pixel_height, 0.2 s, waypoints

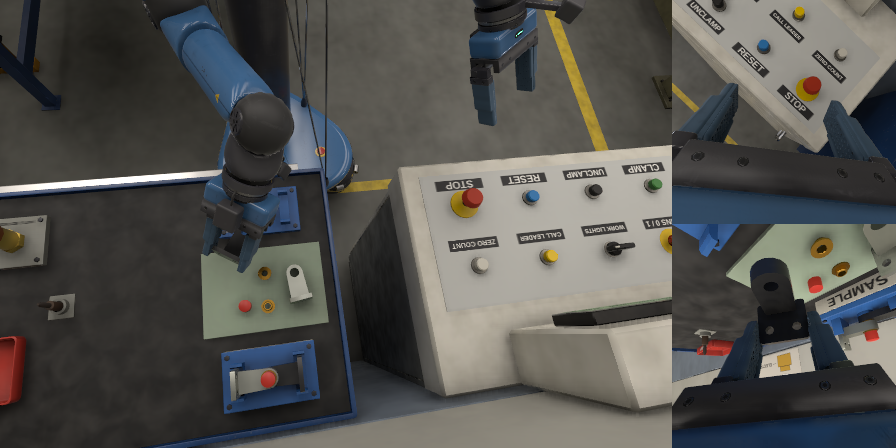R -112 575 119, -28 76 -58, 90 0 -43, 50. L 333 482 368, 44 76 -47, -73 0 -68, 94. Base. Camera 676, 10 95 29, 99 -10 0

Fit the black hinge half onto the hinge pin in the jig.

R231248105500482500490 L506099193 B500500500
